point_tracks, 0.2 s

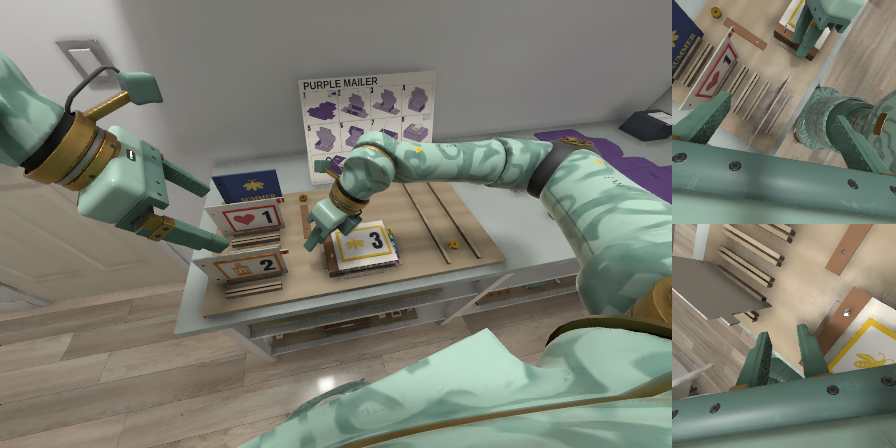R -43 37 477, -48 63 61, 53 -34 78, 29. L -183 -15 318, 40 37 84, 51 67 -54, 110. Base. Head -21 51. Camera 505, 0 -63 -78
0: (343.1, 201.3, 0.404)
1: (307.4, 245.0, 0.458)
2: (321.2, 235.8, 0.496)
10: (96.5, 162.3, 0.217)
11: (216.6, 245.8, 0.283)
12: (197.7, 185.9, 0.353)
base: (0.000, 0.000, 0.000)
head: (-0.366, 0.894)

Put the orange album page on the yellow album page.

0: (348.8, 207.6, 0.412)
1: (305.0, 248.5, 0.449)
2: (313.7, 237.0, 0.492)
10: (96.6, 162.3, 0.217)
11: (216.6, 245.8, 0.283)
12: (197.7, 185.9, 0.353)
